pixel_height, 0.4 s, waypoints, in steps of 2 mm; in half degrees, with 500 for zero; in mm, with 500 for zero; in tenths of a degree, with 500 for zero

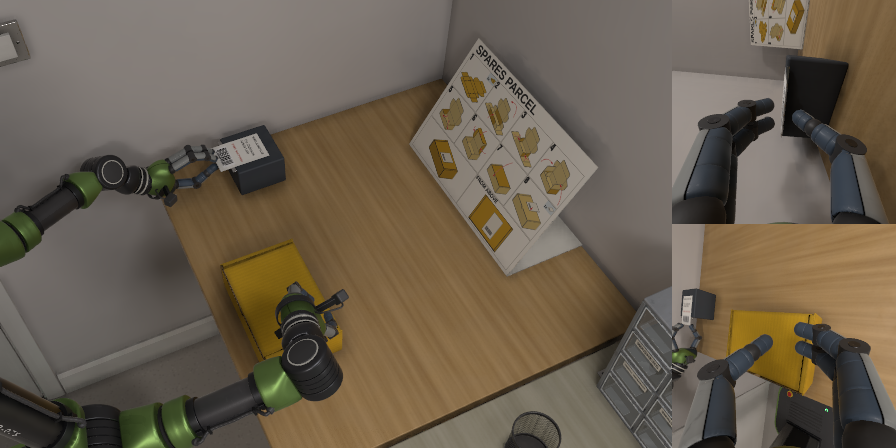R -36 1187 758, 17 76 62, 56 44 -70, 23, tips 0 -21 145, 12 20 146, -12 19 146. L -278 1287 1207, 90 0 43, 0 100 1, 19, tips 0 18 145, 12 -19 146, -12 -17 147. Base. Camera 2121, 0 78 63, 100 0 0

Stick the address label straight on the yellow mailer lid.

R314310467500500500501t500500500i500500500m500500500 L214160417500500500486t500492500i500506500m500508500 B500500500
